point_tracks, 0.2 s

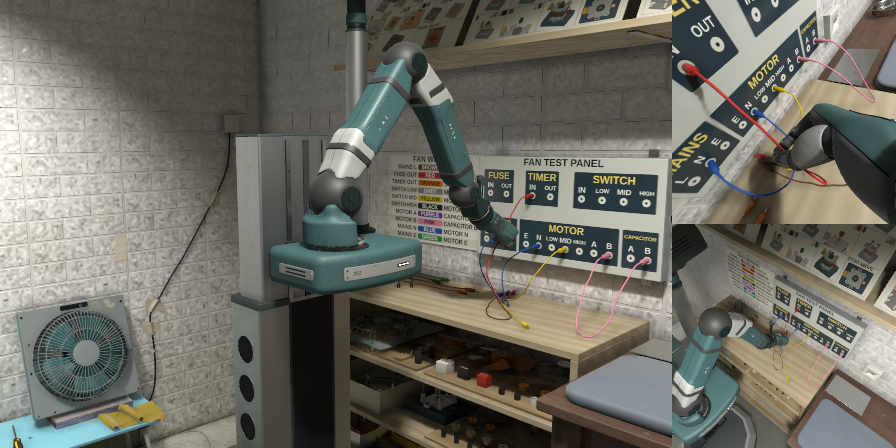R 447 48 1647, 14 42 90, 83 44 -33, 0, tips 14 41 125, 17 51 125, 7 45 63. Base. Camera 457, -1 -99 -14
0: (504.2, 222.1, 1.540)
1: (495.7, 238.9, 1.651)
2: (502.4, 242.2, 1.644)
3: (0.014, 0.041, 0.125)
4: (0.017, 0.051, 0.125)
5: (0.007, 0.045, 0.063)
base: (0.000, 0.000, 0.000)

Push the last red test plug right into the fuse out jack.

0: (502.5, 222.9, 1.540)
1: (493.8, 239.7, 1.651)
2: (500.6, 243.0, 1.645)
3: (0.016, 0.054, 0.120)
4: (0.018, 0.040, 0.122)
